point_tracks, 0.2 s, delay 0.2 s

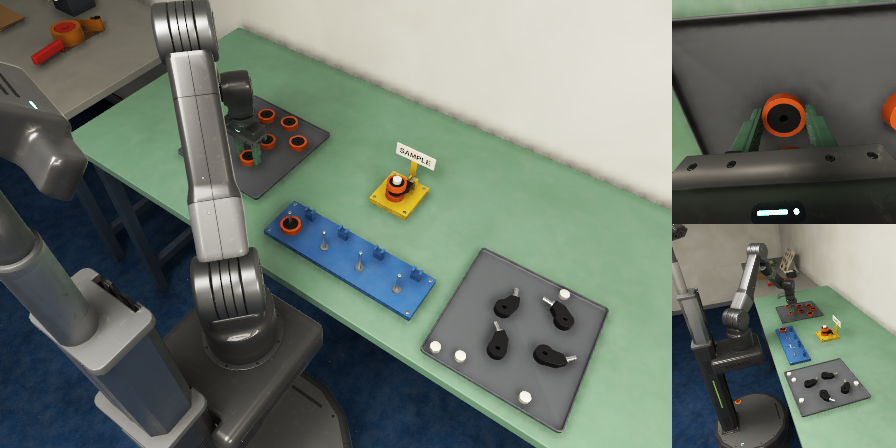R -239 -186 1388, -1 63 77, -82 -45 36, 48. Base. Camera 982, 1 -63 -78
0: (242.1, 120.5, 1.296)
1: (257.4, 160.1, 1.376)
2: (238.8, 150.1, 1.401)
base: (0.000, 0.000, 0.000)

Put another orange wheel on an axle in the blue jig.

0: (242.5, 114.7, 1.272)
1: (256.4, 154.4, 1.355)
2: (240.7, 146.1, 1.375)
